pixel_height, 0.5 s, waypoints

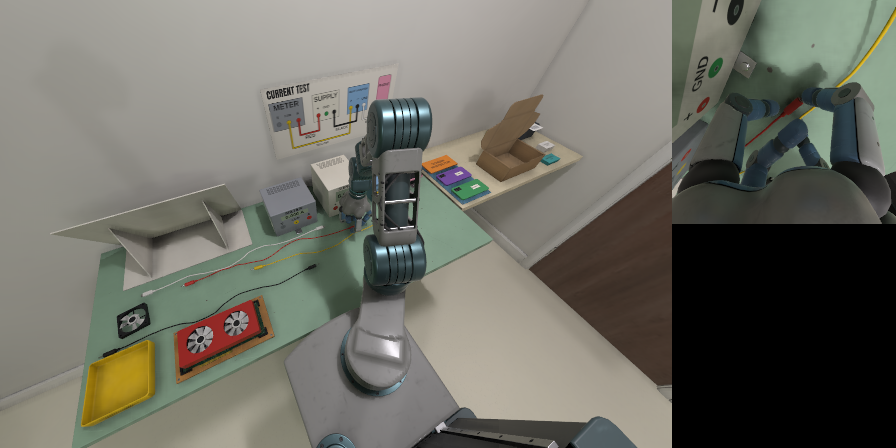R 57 710 564, -8 100 -3, 29 0 -96, 26, tips 0 -22 157, 45 0 158, 0 23 157, 20 0 116. Base. Head -28 51. Camera 737, 0 78 62, 100 0 0

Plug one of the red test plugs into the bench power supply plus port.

R350224022500500500499t500500500i500500500m500500500r504500484 B500500500 E501500
